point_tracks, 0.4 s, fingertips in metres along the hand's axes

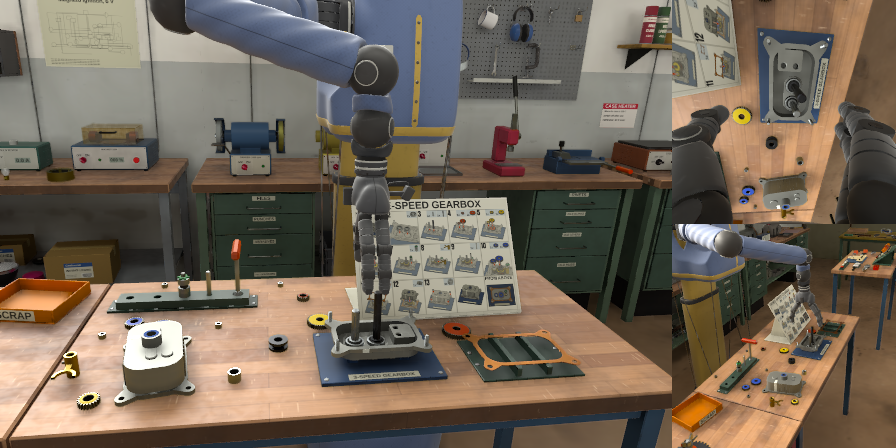R 60 81 965, -2 97 24, 13 24 -96, 147, tips 0 -85 176, 15 83 181, -15 85 180. Base. Camera 552, 2 -95 -31
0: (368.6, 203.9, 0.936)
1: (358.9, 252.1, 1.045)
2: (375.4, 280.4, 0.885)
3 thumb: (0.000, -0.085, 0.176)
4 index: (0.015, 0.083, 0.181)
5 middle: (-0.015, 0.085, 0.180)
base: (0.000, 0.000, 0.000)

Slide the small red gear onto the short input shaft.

0: (347.2, 210.7, 0.969)
1: (340.8, 258.6, 1.066)
2: (351.5, 282.3, 0.931)
3 thumb: (0.000, -0.072, 0.177)
4 index: (0.015, 0.070, 0.178)
5 middle: (-0.015, 0.069, 0.178)
